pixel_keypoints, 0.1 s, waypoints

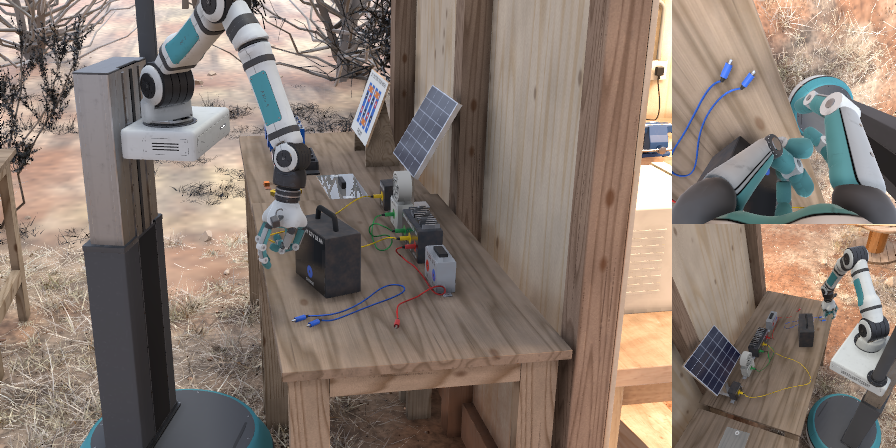R -134 89 2051, -13 97 23, -43 -26 87, 46, tips 0 32 90, 33 -11 147, 20 28 147, -16 22 108, 18 6 106. Base. Camera 897, -1 -94 -33

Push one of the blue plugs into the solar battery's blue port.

R472510500468588499452577489t500496510i501500500m500500500r500500500l505502485 B500501500
